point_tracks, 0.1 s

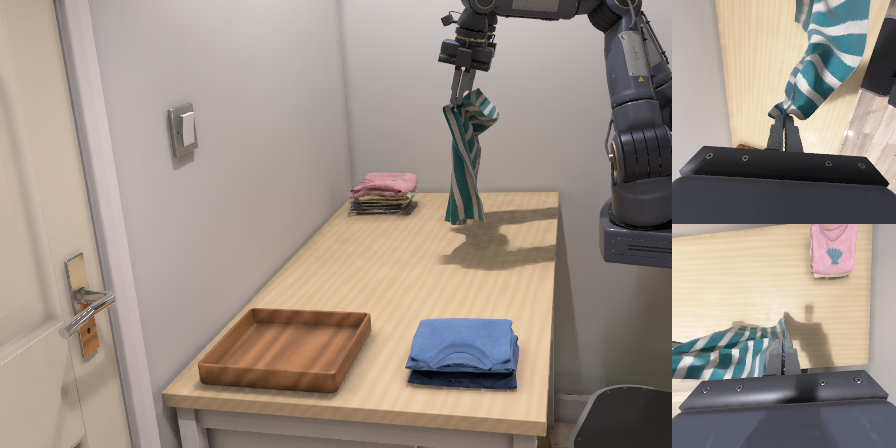R 329 -345 1960, -17 92 35, 28 -29 92, 2. L 269 -281 1758, -17 92 35, 95 25 -21, 3. Base. Camera 634, -8 -96 -28
0: (478.2, 36.0, 1.919)
1: (466.6, 85.0, 1.950)
2: (467.7, 83.9, 1.970)
10: (467.7, 43.4, 1.716)
11: (460.6, 98.2, 1.756)
12: (450.7, 96.0, 1.761)
base: (0.000, 0.000, 0.000)

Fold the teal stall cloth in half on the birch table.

0: (472.8, 33.6, 1.925)
1: (458.8, 81.9, 1.958)
2: (459.9, 80.7, 1.978)
10: (461.2, 41.3, 1.711)
11: (450.7, 95.8, 1.753)
12: (441.2, 93.1, 1.757)
